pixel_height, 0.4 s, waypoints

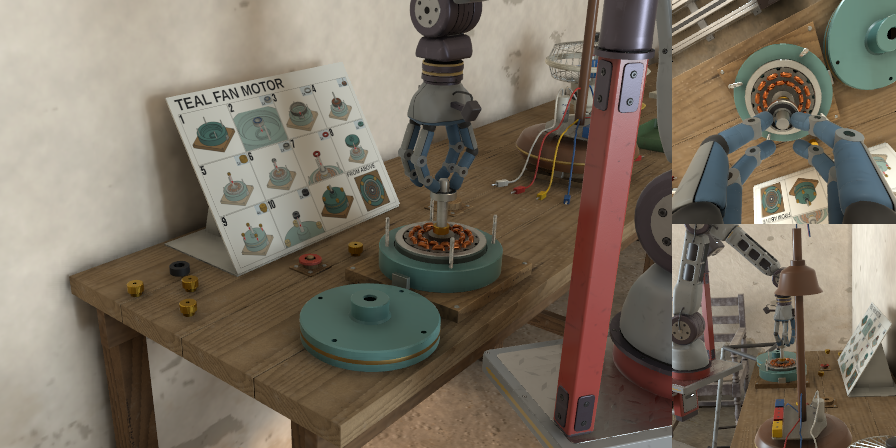R 151 372 1095, -1 100 0, -90 -1 -44, 18, tips 19 -19 146, 18 15 144, -18 18 147, -18 -18 147. Base. Camera 530, 0 38 93, 100 0 0

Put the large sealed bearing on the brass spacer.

R436202119501500500499t500500501i500499502m500500500r500500500 B500500500
